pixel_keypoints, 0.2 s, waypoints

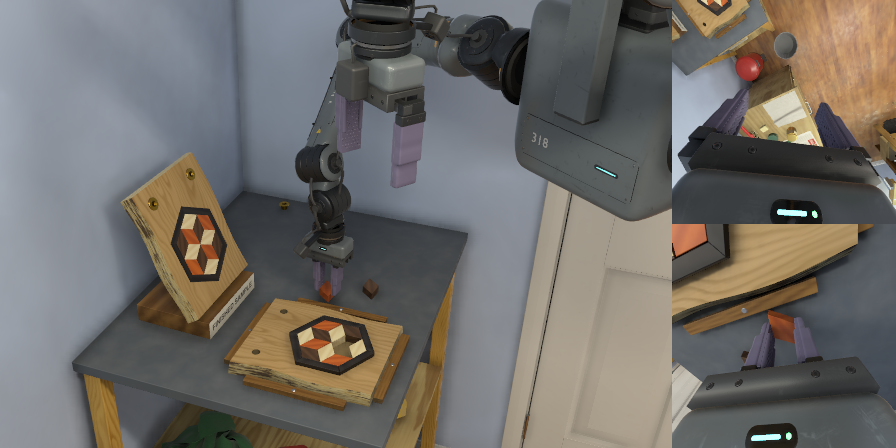R -18 133 1666, -2 87 50, -88 -25 39, 30. L 44 -76 864, -2 86 50, 55 43 -72, 94. Base. Camera 1839, 2 -86 -50

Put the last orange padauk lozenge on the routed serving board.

R496511477502589478488579479 B500500500
